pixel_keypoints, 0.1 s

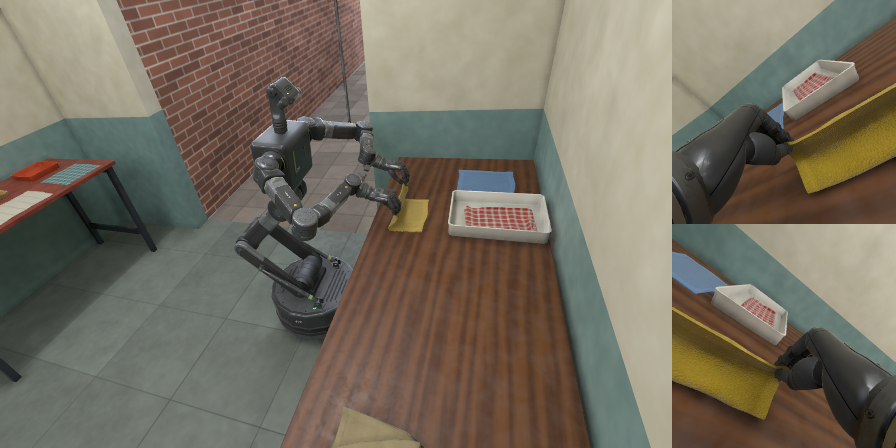R 257 -62 1555, 55 72 42, 79 -28 -55, 0, tips 16 41 125, 22 52 126, 4 52 126, -12 47 122, -27 49 109. L 324 -193 1718, 52 78 34, -78 29 55, 0, tips 16 -44 124, 22 -52 126, 2 -47 124, -12 -46 122, -28 -49 109. Base. Camera 986, -13 -80 -58

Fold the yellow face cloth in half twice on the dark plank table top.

R549446496558479499564478500t504536481i496477489m501488493r500500500l499500500 L559406497567440499572439499t504466481i496523490m503508496r500500500l500500500
